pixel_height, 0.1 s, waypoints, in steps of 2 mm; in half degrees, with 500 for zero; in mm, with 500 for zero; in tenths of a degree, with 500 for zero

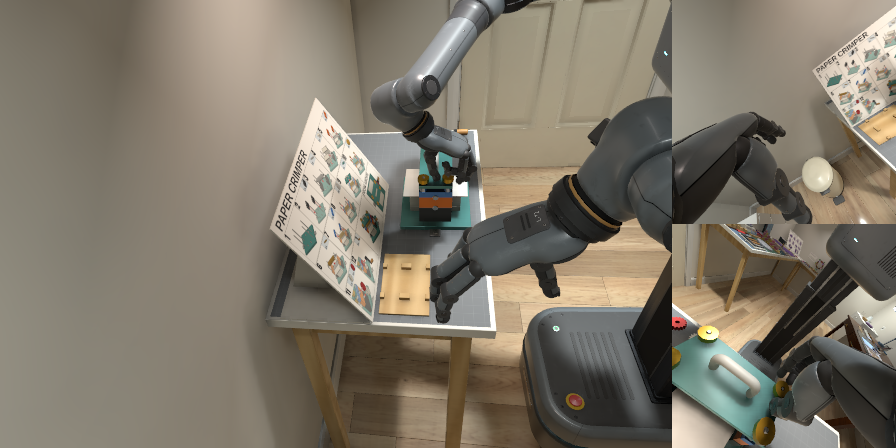R 150 665 807, 0 100 0, 99 0 -11, 30, tips 17 24 123, 26 70 125, 6 70 125, -13 40 67. L 120 450 337, 0 100 0, 100 0 -9, 96, tips 17 13 122, 29 -106 123, 6 -107 125, -18 -107 121. Base. Camera 1609, -9 69 72, 99 14 0

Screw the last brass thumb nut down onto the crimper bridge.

R447174472500500500489t500505500i499494500m500493500r500500499 L494288579500501500500 B500500500
